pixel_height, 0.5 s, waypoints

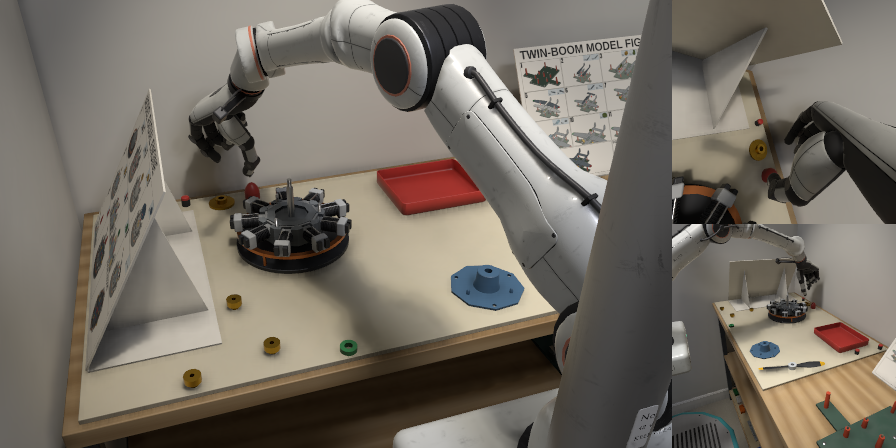R -220 523 1103, 12 97 21, -84 -2 54, 37, tips 22 24 172, 23 102 160, 9 62 106, -14 57 93, -30 55 84. Base. Camera 628, -1 52 86, 100 2 0

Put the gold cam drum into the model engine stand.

R219176071508522496482t501513485i501491495m500500500r500501499l500500500 B500500500
